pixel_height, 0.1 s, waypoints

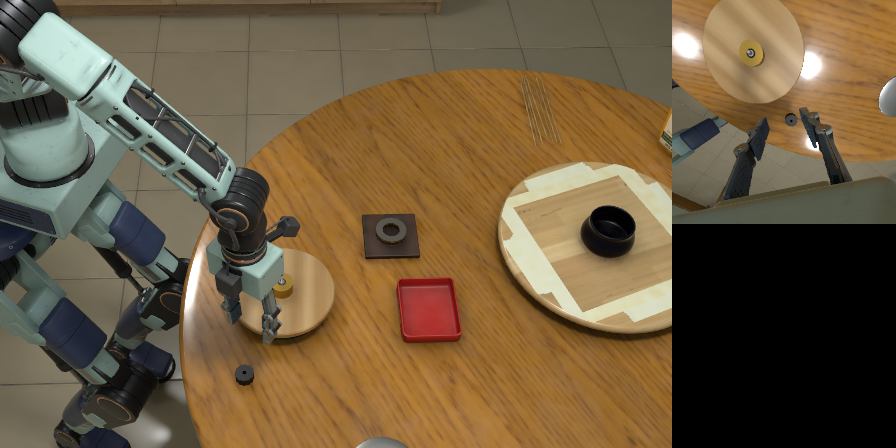R -105 1113 714, 0 100 -1, 84 -1 -54, 56. Base. Camera 1224, 2 77 63, 100 -2 0

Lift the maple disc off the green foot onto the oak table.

R269283118501566499500 B500500500
